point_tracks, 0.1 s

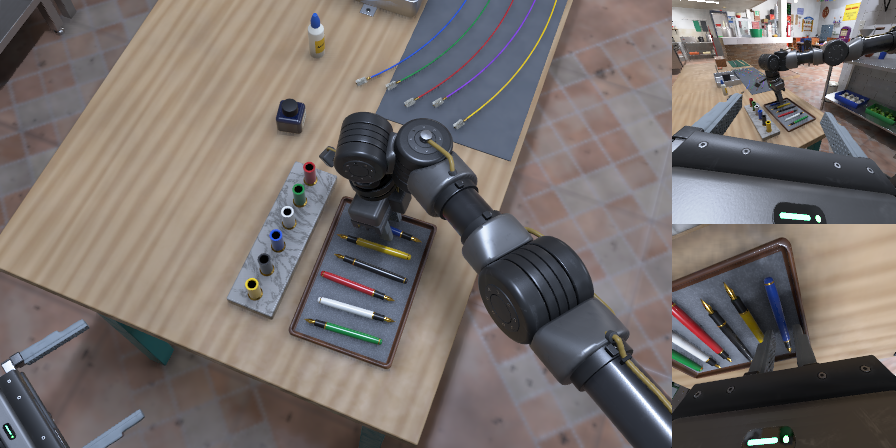R 86 1 1077, 24 49 84, 41 -83 38, 25. L -261 169 759, 80 -52 31, 57 81 -13, 110. Camera 1011, -1 -41 -91
0: (374.9, 182.6, 0.977)
1: (383.5, 235.2, 1.069)
2: (394.1, 211.7, 1.086)
10: (2.8, 437.9, 0.723)
11: (134.5, 421.6, 0.751)
12: (73.9, 325.0, 0.768)

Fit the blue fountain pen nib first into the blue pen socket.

0: (374.7, 185.0, 0.983)
1: (382.9, 236.9, 1.075)
2: (393.6, 213.5, 1.092)
10: (2.9, 437.9, 0.723)
11: (134.6, 421.7, 0.751)
12: (74.1, 325.1, 0.768)
